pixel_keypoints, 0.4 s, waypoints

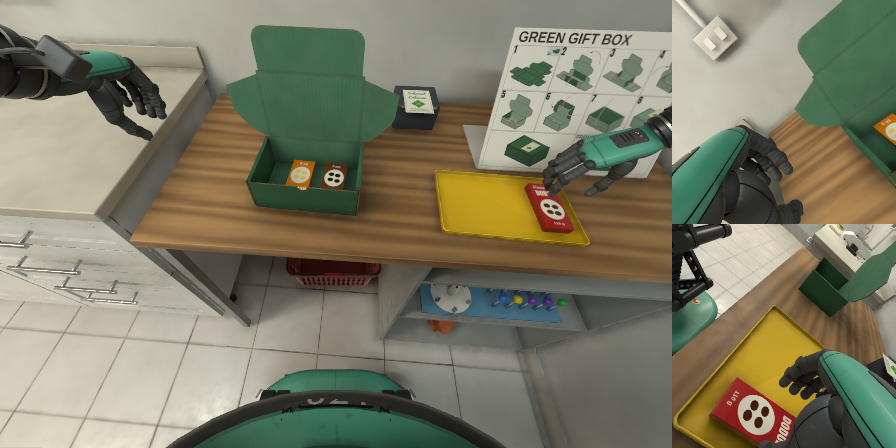R 488 -70 539, 0 58 82, -100 -7 4, 60, tips 15 9 125, 21 85 126, 4 84 126, -13 85 121, -28 87 109. L -296 -163 416, 3 38 92, -15 92 -37, 29, tips 15 -25 124, 21 -68 126, 4 -69 125, -12 -70 122, -27 -71 109. Base. Head 0 49. Camera 479, 0 -57 -82

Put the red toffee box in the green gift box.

R758410597734473580694470581t500499500i500501500m500502500r500500500l501500500 L244232500308366498322327502t500500500i500500500m500500500r500499500l500500500 B500500500
